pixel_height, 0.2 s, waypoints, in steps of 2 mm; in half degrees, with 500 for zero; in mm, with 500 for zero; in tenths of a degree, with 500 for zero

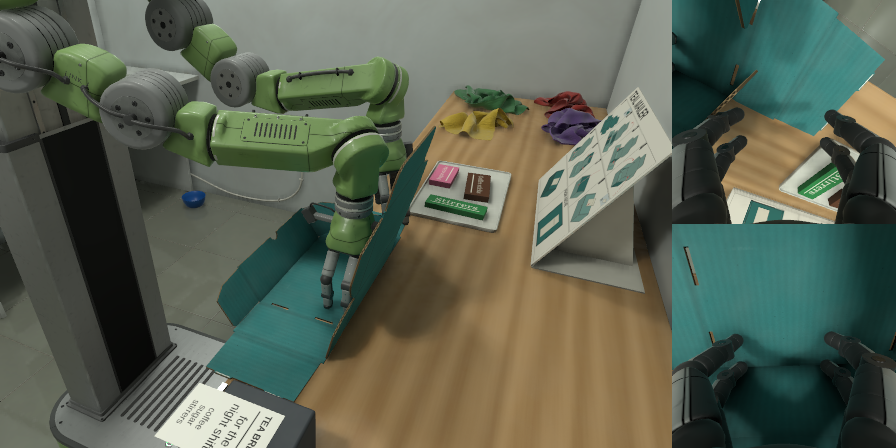R 35 499 634, 0 100 0, 41 0 91, 90, tips 18 -53 146, 18 53 146, -18 52 146, -18 -54 146. L 123 456 839, 13 99 -6, -6 7 100, 89, tips 19 53 146, 18 -52 146, -18 -53 147, -18 53 147. Base. Camera 1317, 1 51 86, 100 -2 0

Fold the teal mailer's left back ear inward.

R349287407500501501500t500500500i500500500m500501501r500502500 L389209430504519500501t500500500i500499500m500500500r500500500 B500500500
